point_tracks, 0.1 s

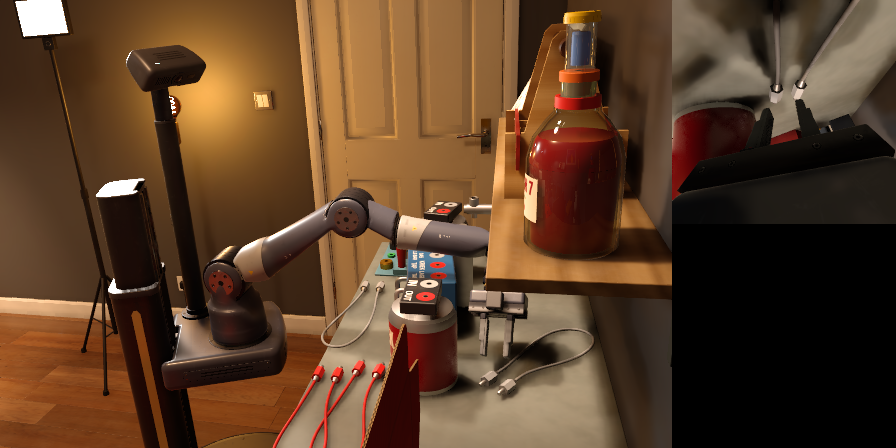R 321 256 1212, -16 93 -34, 89 -1 -46, 35. Base. Camera 733, -8 -94 -34
0: (498.2, 292.4, 1.253)
1: (480.6, 348.7, 1.225)
2: (508.0, 351.0, 1.200)
base: (0.000, 0.000, 0.000)

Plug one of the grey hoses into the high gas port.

0: (497.3, 303.7, 1.254)
1: (477.1, 359.4, 1.230)
2: (503.8, 362.9, 1.202)
